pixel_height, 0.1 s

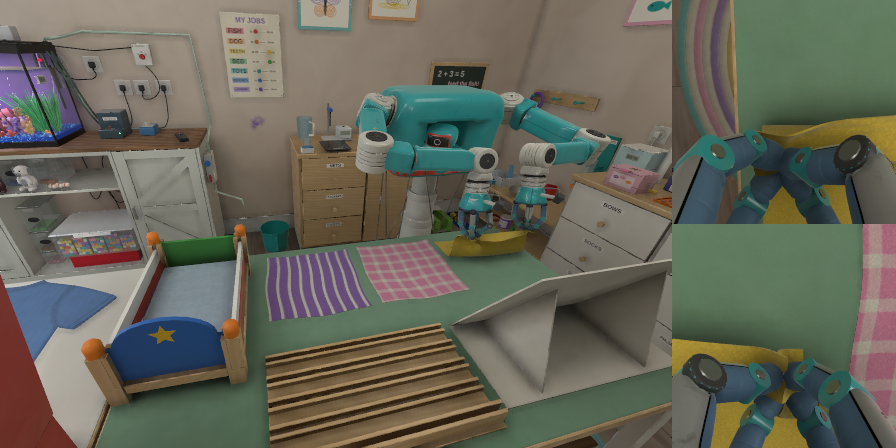R 410 460 757, 6 97 -23, -86 17 49, 6, tips 0 -10 119, 6 0 124, 0 9 124, -6 0 123. L 588 455 796, 5 97 -23, -52 -17 -84, 0, tips 0 4 117, 8 0 119, 0 -8 119, -5 0 117. Base. Camera 546, 1 50 87, 100 -3 0

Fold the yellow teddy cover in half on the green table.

R468231085496501499494t500528474i457500440m500454443r545500443 L521224092495500498500t500477479i463500460m500536460r533500463
